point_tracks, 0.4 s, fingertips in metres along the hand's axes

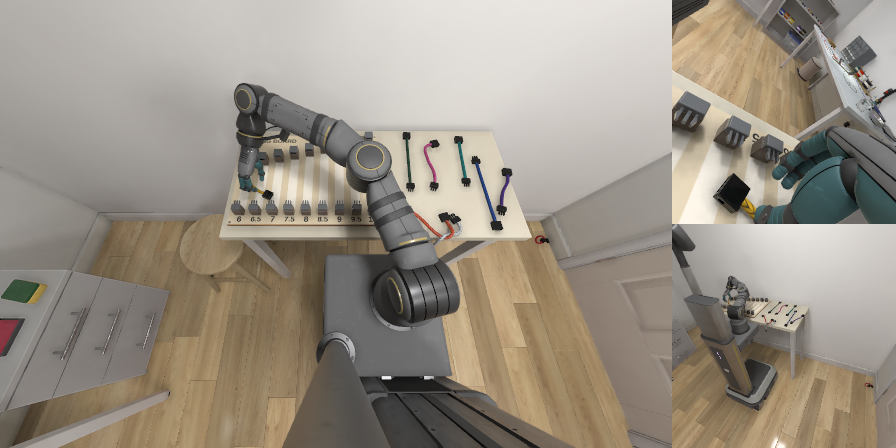R -228 -119 651, 0 41 91, -44 82 -37, 27, tips 13 20 105, 17 59 106, 4 59 105. Base. Head 0 66. Camera 1415, 0 -41 -91
0: (240.5, 153.5, 0.541)
1: (261.0, 176.1, 0.659)
2: (251.8, 188.3, 0.642)
3 thumb: (0.013, 0.020, 0.105)
4 index: (0.017, 0.059, 0.106)
5 middle: (0.004, 0.059, 0.105)
base: (0.000, 0.000, 0.000)
head: (-0.001, 1.149)

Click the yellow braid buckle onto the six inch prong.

0: (243.9, 161.8, 0.582)
1: (262.0, 183.2, 0.698)
2: (254.7, 191.8, 0.685)
3 thumb: (0.013, 0.028, 0.103)
4 index: (0.017, 0.052, 0.104)
5 middle: (0.004, 0.057, 0.105)
